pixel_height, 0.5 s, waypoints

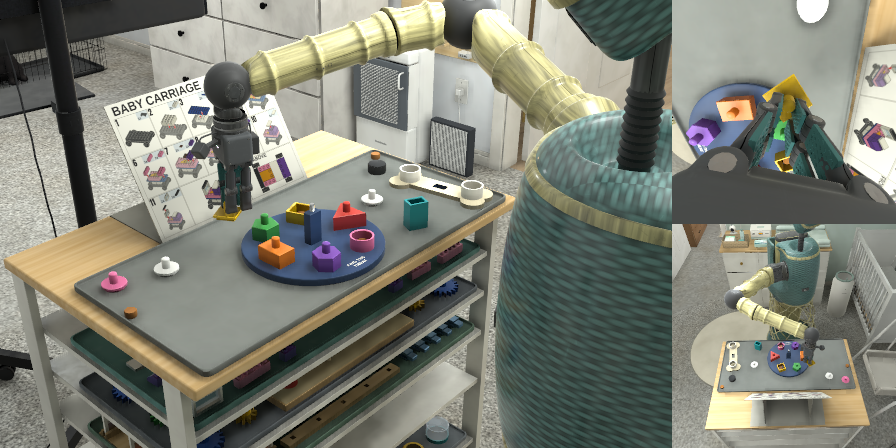R -205 742 1493, -1 100 0, -43 0 90, 14. Base. Camera 871, -1 47 88, 100 2 0

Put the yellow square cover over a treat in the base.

R287182116500517499486 B500500500
